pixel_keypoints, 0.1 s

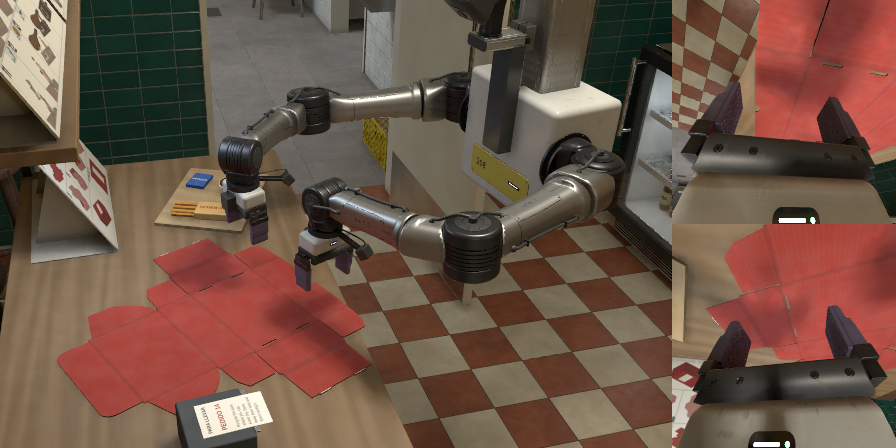R -193 4 1739, 1 83 55, 58 44 -68, 94. L -26 102 1651, -4 87 50, -76 30 -58, 94. Base. Camera 1022, 2 -86 -51

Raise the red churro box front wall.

R405467486397520486425556488 L483499513459587513501560513 B500500500
